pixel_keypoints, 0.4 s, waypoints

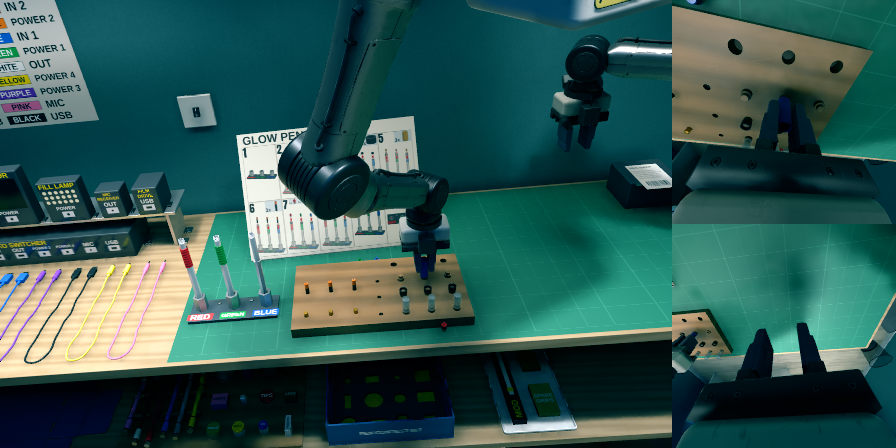R 495 -171 1098, 10 82 56, 99 -13 2, 32. L 184 80 1106, 10 82 56, 100 -8 -5, 16. Base. Camera 770, -9 -82 -56

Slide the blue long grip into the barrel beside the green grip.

R745293500 L519441452531517455517519455 B500500500
